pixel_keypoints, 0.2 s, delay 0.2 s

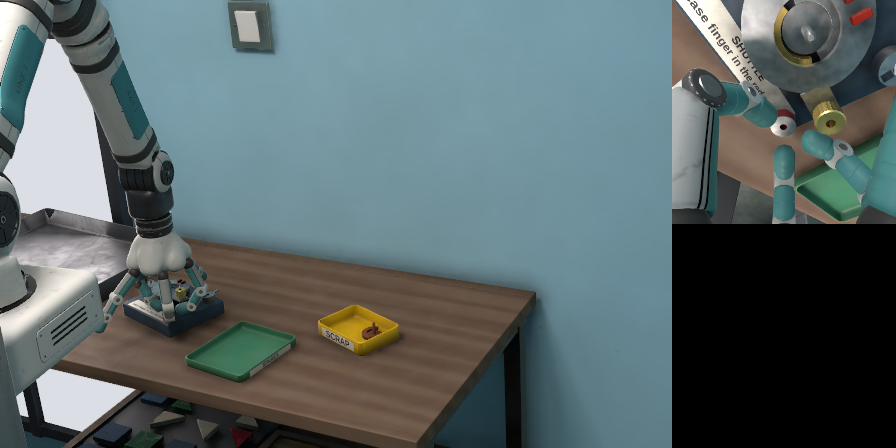R -280 149 1828, 8 92 38, 75 19 -63, 28, tips 0 -22 133, 112 -37 129, 13 18 133, -13 18 133, -112 -36 129. Camera 852, -8 -92 -38

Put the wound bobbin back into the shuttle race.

R322538501324630500341640502t500501500i500500500m499499500r500500500l500500500
